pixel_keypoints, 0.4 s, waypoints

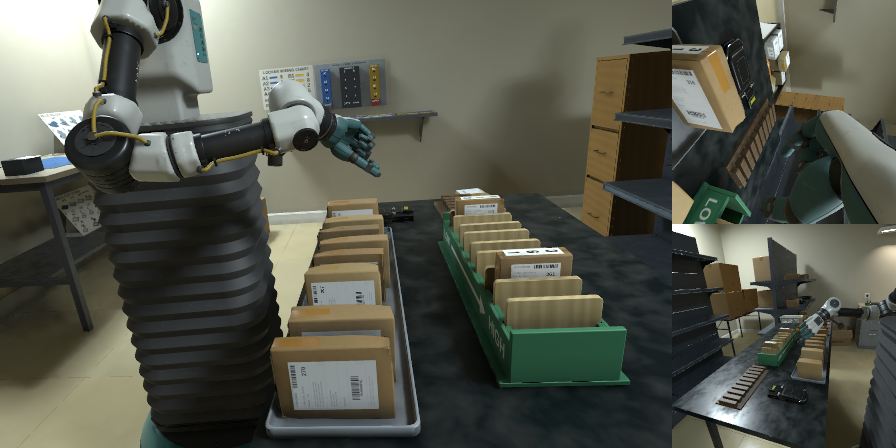R 78 -114 871, 80 58 13, 8 -32 95, 30, tips 15 15 125, 15 77 125, 6 43 74, -9 40 66, -21 39 59. Base. Camera 1093, -9 -95 -31

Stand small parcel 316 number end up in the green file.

R442391560490433552492425556t500500500m500500500r500500500l500500500 B500500500
